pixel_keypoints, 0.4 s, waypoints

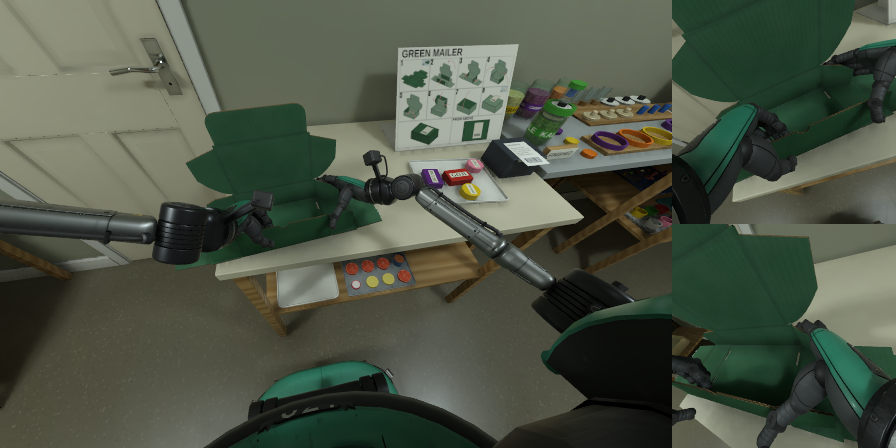R -42 -46 572, -78 57 25, -28 -68 67, 96, tips 15 -36 106, 21 130 107, 4 130 108, -12 131 104, -31 125 83. L -149 24 494, 30 51 81, 29 76 -58, 27, tips 15 -26 124, 21 -67 126, 4 -69 125, -12 -68 122, -27 -70 109. Base. Head -11 45. Camera 476, 3 -61 -79

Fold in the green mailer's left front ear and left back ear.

R520432505488497506478453503t493502501i501498501m501500499r500500500l500500500 L397473517434529519432507508t500496501i500502500m500505501r500509500l500508500
